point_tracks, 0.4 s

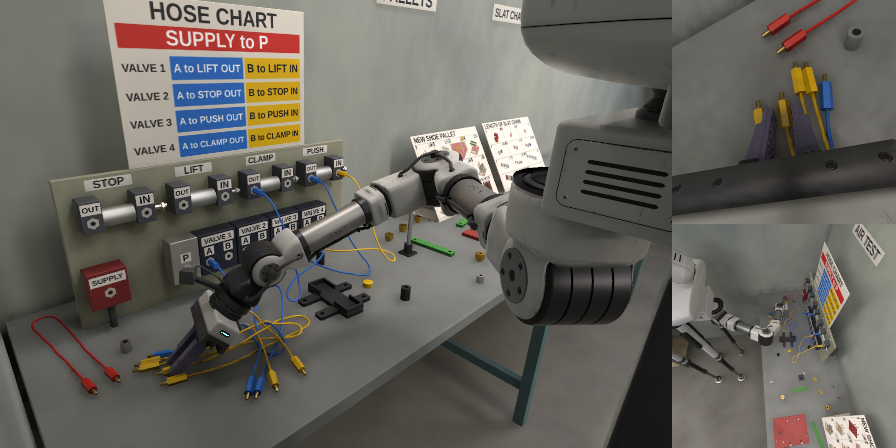R -270 236 720, -66 75 -3, -42 -33 84, 18. Base. Camera 504, 2 -93 -36
0: (222.5, 308.7, 0.724)
1: (176.5, 369.7, 0.704)
2: (174.1, 355.9, 0.736)
base: (0.000, 0.000, 0.000)

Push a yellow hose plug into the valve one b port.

0: (222.6, 308.7, 0.724)
1: (176.1, 366.7, 0.710)
2: (174.7, 358.7, 0.729)
